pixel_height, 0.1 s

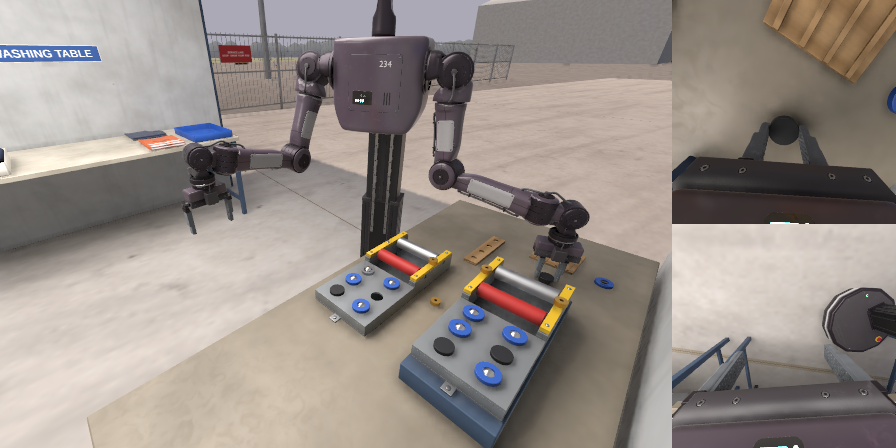R -384 453 840, 0 100 0, 70 0 72, 110. L 643 594 758, 0 100 0, 91 0 -41, 40. Base. Camera 619, 0 48 88, 100 0 0

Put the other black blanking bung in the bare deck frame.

R211222166 L546273029500500500490 B500500500
